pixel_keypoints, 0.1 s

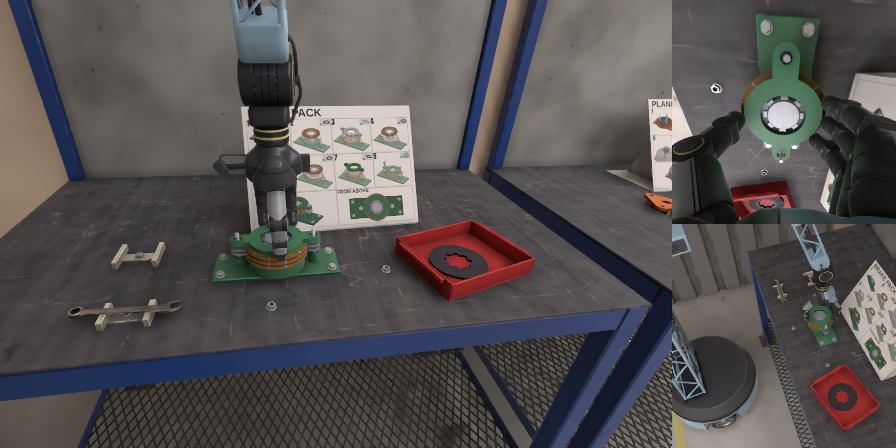R -113 12 716, -1 87 49, -17 -48 86, 104, tips 0 -66 175, 30 57 178, 0 61 178, -30 50 178. Base. Camera 447, 4 -87 -49

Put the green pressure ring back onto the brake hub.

R439412491444525487442477495t500496500i500505500m500504500r500506500
